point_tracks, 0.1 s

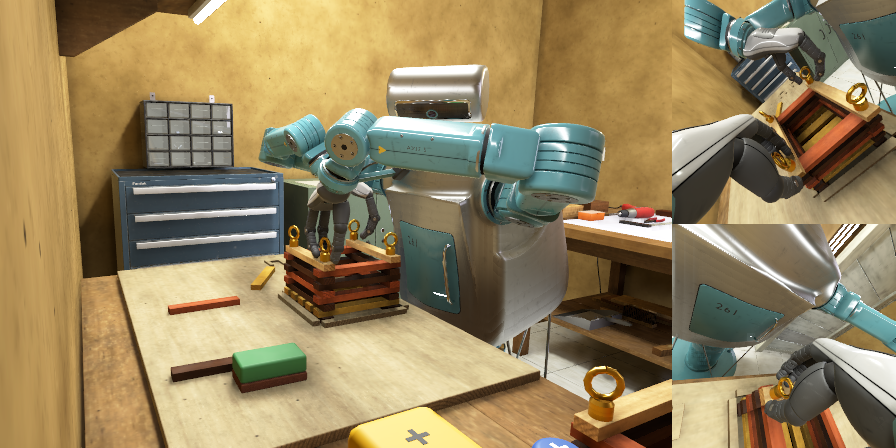R 37 14 1035, -1 98 18, 95 7 -29, 33, tips 15 23 124, 22 71 125, 4 71 126. L -13 48 847, -1 98 17, 47 16 -87, 33, tips 15 -24 124, 21 -72 125, 4 -71 125. Base. Camera 338, 1 -98 -18
0: (354.0, 172.2, 1.013)
1: (340.7, 228.7, 1.042)
2: (365.0, 230.5, 1.027)
3: (0.015, 0.023, 0.124)
4: (0.022, 0.071, 0.125)
5: (0.004, 0.071, 0.126)
10: (328.0, 181.4, 0.826)
11: (334.7, 254.5, 0.824)
12: (320.5, 248.1, 0.870)
13: (0.015, -0.024, 0.124)
14: (0.021, -0.072, 0.125)
15: (0.004, -0.071, 0.125)
base: (0.000, 0.000, 0.000)

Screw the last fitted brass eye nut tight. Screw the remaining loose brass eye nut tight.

0: (354.0, 172.7, 1.012)
1: (340.0, 230.2, 1.031)
2: (365.1, 230.0, 1.037)
5: (0.004, 0.070, 0.126)
10: (328.8, 181.3, 0.829)
11: (340.7, 253.3, 0.834)
12: (316.2, 248.7, 0.866)
14: (0.021, -0.071, 0.126)
